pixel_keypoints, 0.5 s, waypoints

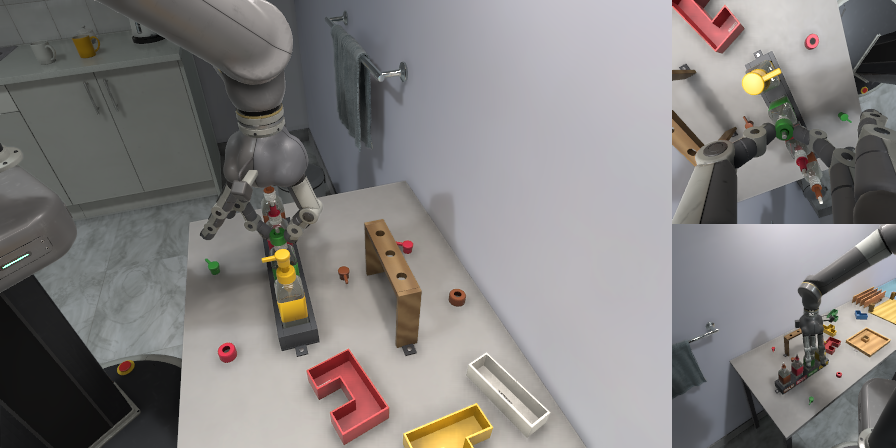R -91 8 667, 3 77 64, -97 -14 21, 20, tips 0 -22 175, 30 106 171, 0 21 177, -30 99 175. Base. Camera 578, -7 -77 -63

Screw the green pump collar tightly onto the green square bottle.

R432413506449512507434508503t500526488i500503498m500459477r500498501
